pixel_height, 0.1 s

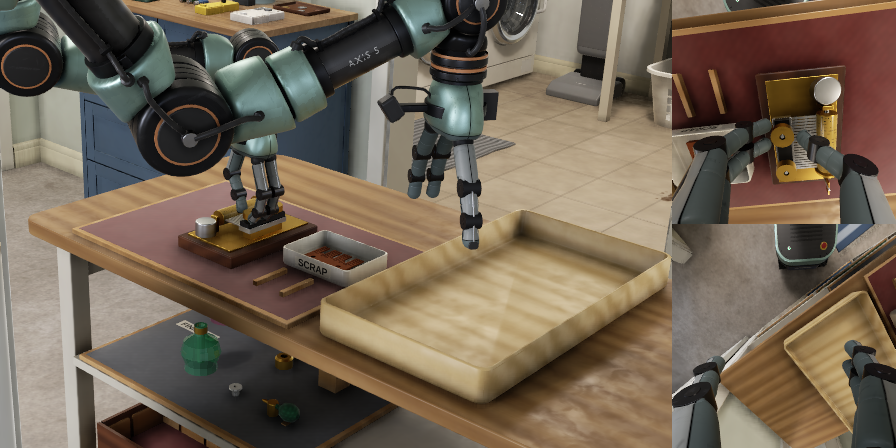R 139 436 1148, 0 100 0, -26 -1 97, 126, tips 0 -75 146, 12 74 147, -12 74 147. L -105 613 1584, -1 100 0, -64 -1 77, 27, tips 0 23 145, 12 -22 147, -12 -21 146. Base. Camera 693, 1 37 93, 100 -4 0

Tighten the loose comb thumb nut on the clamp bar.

R445208257 L249207080500445499501t500500500i500500500m500500500 B500500500
